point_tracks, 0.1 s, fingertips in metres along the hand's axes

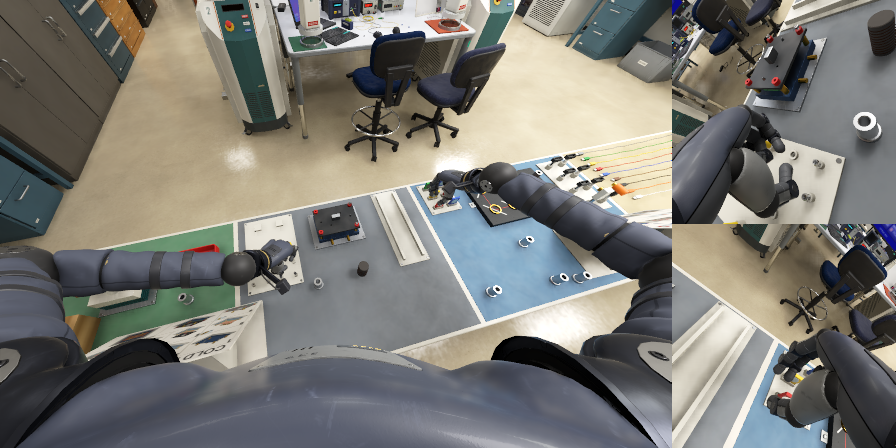R 334 -88 737, 0 52 86, -25 -83 50, 25, tips 15 27 125, 24 67 126, 6 66 125, -10 40 66, -22 39 60. L -149 126 699, 0 52 86, -48 75 -45, 6, tips 17 -32 107, 18 -62 108, 7 -44 74, -10 -40 66, -22 -39 60. Base. Head 0 59. Camera 735, 0 -52 -85
0: (452.8, 169.8, 0.634)
1: (439.8, 201.4, 0.726)
2: (433.3, 191.0, 0.748)
3 thumb: (0.015, 0.027, 0.125)
4 index: (0.024, 0.067, 0.126)
5 middle: (0.006, 0.066, 0.125)
6 ring: (-0.010, 0.040, 0.066)
7 little: (-0.022, 0.039, 0.060)
10: (278.8, 247.0, 0.597)
11: (284.8, 266.9, 0.693)
12: (289.5, 260.1, 0.705)
13 thumb: (0.017, -0.032, 0.107)
14 index: (0.018, -0.062, 0.108)
15 middle: (0.007, -0.044, 0.074)
16 ring: (-0.010, -0.040, 0.066)
17 little: (-0.022, -0.039, 0.060)
base: (0.000, 0.000, 0.000)
head: (-0.006, 1.023)

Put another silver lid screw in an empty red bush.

0: (452.9, 169.8, 0.635)
1: (439.9, 201.4, 0.726)
2: (433.3, 190.9, 0.749)
6 ring: (-0.010, 0.040, 0.065)
7 little: (-0.021, 0.039, 0.060)
10: (270.8, 253.0, 0.595)
11: (277.8, 272.1, 0.692)
12: (282.7, 265.4, 0.703)
16 ring: (-0.010, -0.040, 0.065)
